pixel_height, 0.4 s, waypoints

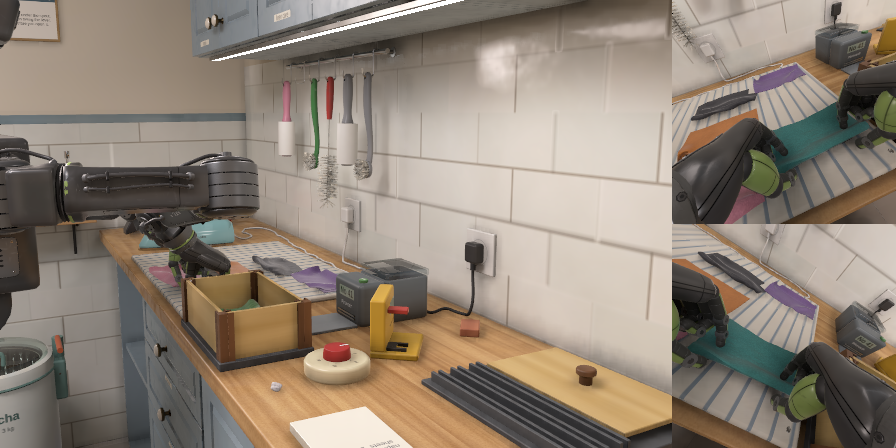R -265 376 1309, -8 99 14, 90 2 44, 13, tips 15 27 124, 15 66 125, 7 43 74, -10 40 66, -22 39 59. L -322 376 1417, 15 92 -36, -90 -2 -43, 12, tips 15 -28 124, 15 -67 125, 6 -43 74, -10 -40 66, -21 -39 60. Base. Camera 406, 0 17 99, 100 1 0

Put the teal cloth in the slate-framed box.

R206297029500500500492t500506499i500495499m500500500r501500500l501500500 L190284028500500500492t499499500i500503500m500500501r500500500l500500500 B500500500
